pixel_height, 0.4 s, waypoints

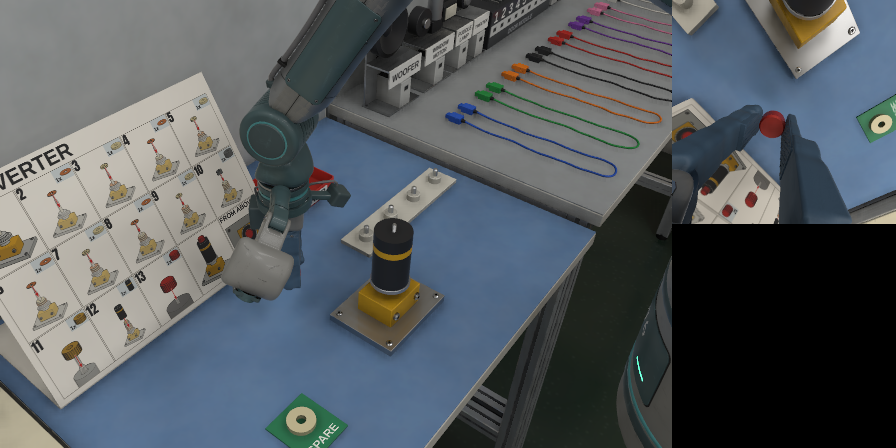R -61 667 691, 1 100 0, -2 0 -100, 28. Base. Camera 748, 0 64 77, 100 -1 0

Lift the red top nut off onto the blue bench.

R277306025501575502490 B500500500
